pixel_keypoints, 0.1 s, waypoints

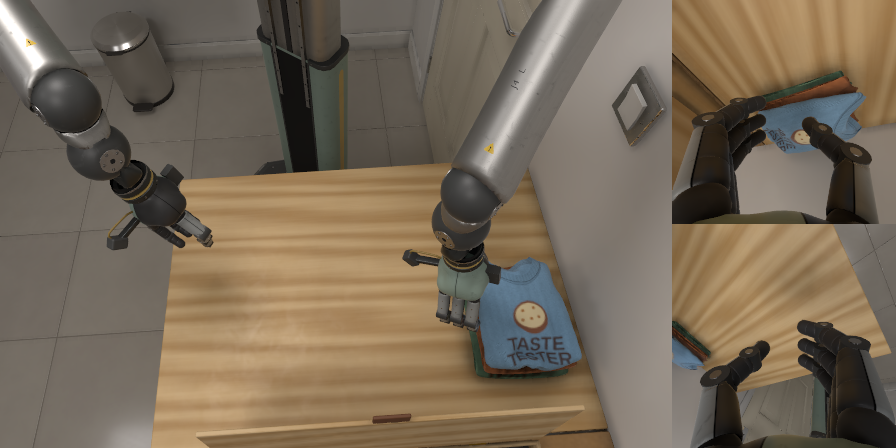R -246 19 810, 30 50 82, -82 -30 48, 32, tips 0 -26 145, 23 24 146, 0 24 147, -23 24 146. L 226 134 802, 25 59 77, 42 -78 46, 42, tips 0 31 145, 23 -29 147, 0 -29 147, -23 -29 147. Base. Camera 925, -2 -47 -88

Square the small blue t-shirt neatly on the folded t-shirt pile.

R317460500368521502350508498t500500500i500500500m500500500r500501500 L639573482640597491634650485t500500500i500500499m500500499r500499500 B500500500
